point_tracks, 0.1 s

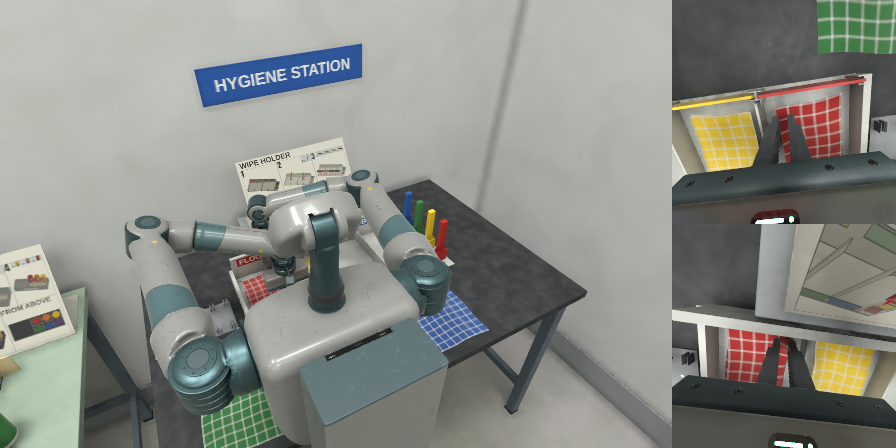R -236 157 1386, 4 80 60, 89 -29 34, 14. L -143 264 1235, 4 80 60, -90 29 -33, 14. Base. Camera 982, -4 -80 -60
0: (264.5, 240.9, 1.314)
1: (264.8, 268.4, 1.380)
2: (273.9, 265.2, 1.391)
10: (286.0, 278.9, 1.163)
11: (285.1, 307.5, 1.229)
12: (295.2, 303.6, 1.241)
base: (0.000, 0.000, 0.000)

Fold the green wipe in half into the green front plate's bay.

0: (263.2, 233.5, 1.295)
1: (263.6, 261.7, 1.361)
2: (272.9, 258.5, 1.372)
10: (285.0, 271.3, 1.144)
11: (284.2, 300.8, 1.210)
12: (294.4, 296.9, 1.222)
